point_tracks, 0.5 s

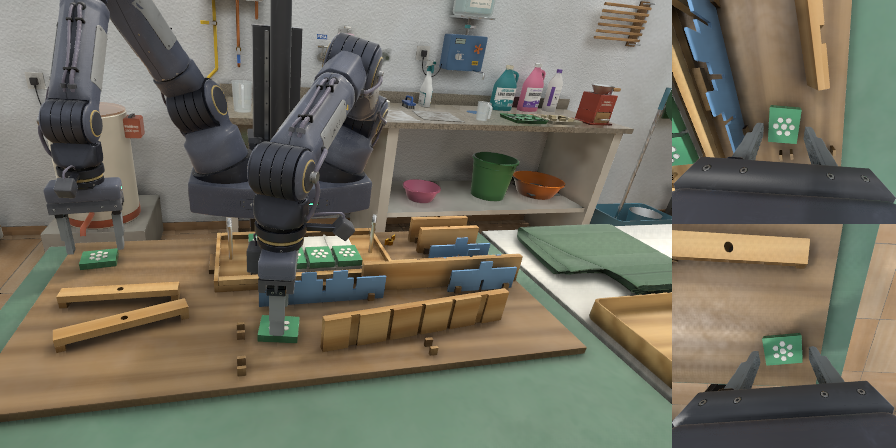R -442 37 766, -8 90 43, -94 9 -34, 70. L -85 133 629, -7 90 44, 2 44 -90, 58. Base. Camera 452, 7 -90 -43
0: (82.6, 181.7, 0.715)
1: (121.8, 240.7, 0.782)
2: (66.5, 245.7, 0.751)
10: (279.6, 241.4, 0.577)
11: (275.6, 328.4, 0.594)
12: (280.8, 296.0, 0.664)
base: (0.000, 0.000, 0.000)

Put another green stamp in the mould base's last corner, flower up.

0: (82.6, 181.8, 0.714)
1: (121.7, 240.8, 0.782)
2: (66.5, 245.8, 0.751)
10: (280.7, 249.9, 0.583)
11: (276.6, 335.6, 0.601)
12: (281.7, 302.7, 0.670)
